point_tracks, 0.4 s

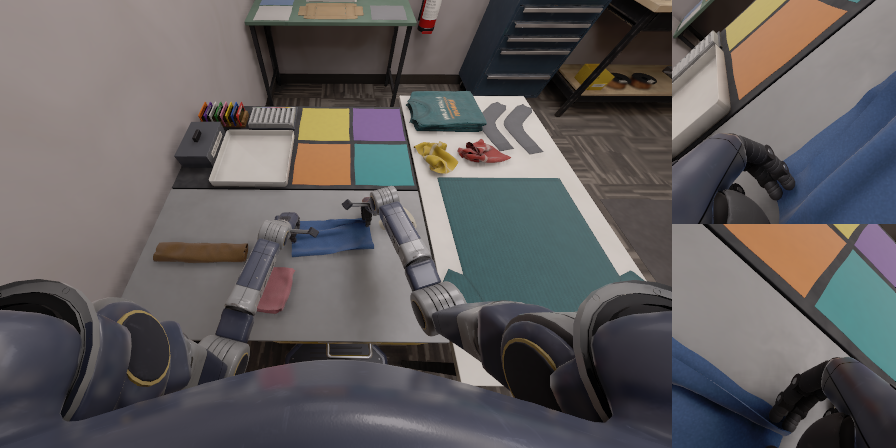R 116 -13 871, 1 67 75, -5 -74 67, 18, tips 15 30 124, 24 64 125, 6 63 125, -10 41 63, -22 39 59. L -150 33 848, 0 50 87, 1 87 -50, 37, tips 15 -21 124, 23 -73 125, 6 -72 125, -10 -40 65, -22 -40 57. Base. Head 0 60. Camera 1530, 0 -50 -87
0: (368.8, 195.6, 0.782)
1: (366.4, 223.4, 0.859)
2: (364.9, 215.9, 0.884)
3: (0.015, 0.030, 0.124)
4: (0.024, 0.064, 0.125)
5: (0.006, 0.063, 0.125)
6: (-0.010, 0.041, 0.063)
7: (-0.022, 0.039, 0.059)
10: (288.3, 214.9, 0.744)
11: (293.4, 239.1, 0.834)
12: (294.7, 225.3, 0.863)
13: (0.015, -0.021, 0.124)
14: (0.023, -0.073, 0.125)
15: (0.006, -0.072, 0.125)
16: (-0.010, -0.040, 0.065)
17: (-0.022, -0.040, 0.057)
base: (0.000, 0.000, 0.000)
head: (0.002, 1.048)

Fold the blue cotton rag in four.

0: (368.6, 194.2, 0.785)
1: (366.2, 221.9, 0.863)
2: (364.8, 214.7, 0.887)
3: (0.015, 0.031, 0.124)
5: (0.006, 0.063, 0.126)
6: (-0.010, 0.040, 0.065)
7: (-0.021, 0.040, 0.059)
10: (288.3, 212.9, 0.748)
11: (293.3, 237.4, 0.838)
12: (294.6, 224.0, 0.866)
13: (0.015, -0.022, 0.125)
14: (0.024, -0.073, 0.125)
16: (-0.010, -0.039, 0.065)
17: (-0.021, -0.040, 0.059)
head: (0.004, 1.047)
